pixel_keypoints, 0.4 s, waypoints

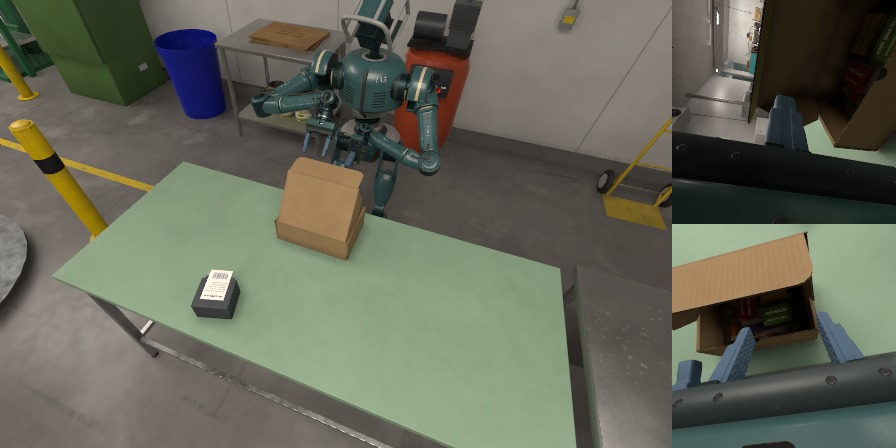R -83 -280 1289, -28 96 3, -93 -28 22, 70. L 46 -231 1293, -36 75 -55, 0 59 81, 0. Base. Camera 1857, 2 -68 -74

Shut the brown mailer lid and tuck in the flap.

R481335403487389431464381432 L522377496512414514512406505 B500500500
